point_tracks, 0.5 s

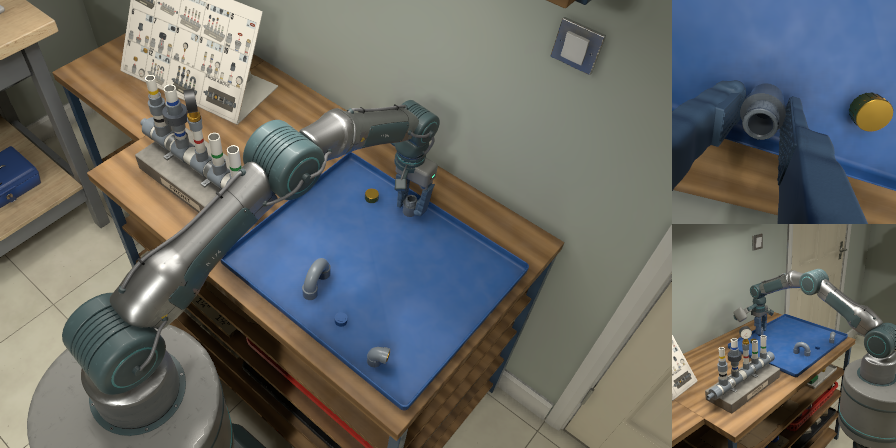R 162 -54 1562, -1 63 78, -80 -47 37, 34. Base. Camera 1209, 1 -63 -78
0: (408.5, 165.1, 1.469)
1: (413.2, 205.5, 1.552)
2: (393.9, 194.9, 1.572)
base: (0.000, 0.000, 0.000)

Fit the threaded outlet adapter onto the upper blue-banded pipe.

0: (407.9, 142.1, 1.416)
1: (406.4, 181.8, 1.506)
2: (398.9, 178.0, 1.513)
